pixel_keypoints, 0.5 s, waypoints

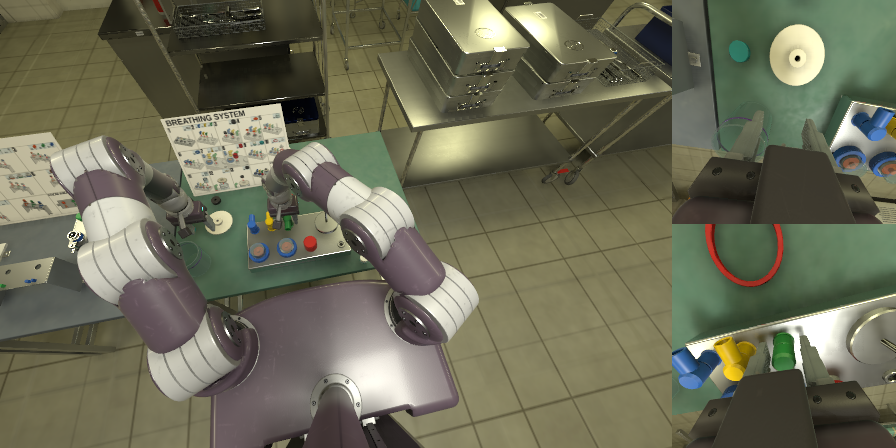R -171 -13 924, -1 47 88, 99 -12 7, 44. L -446 13 857, -1 46 89, 98 -17 9, 56. Base. Camera 890, 0 -47 -88

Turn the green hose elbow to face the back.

R446467502446495503458493502 L348477500
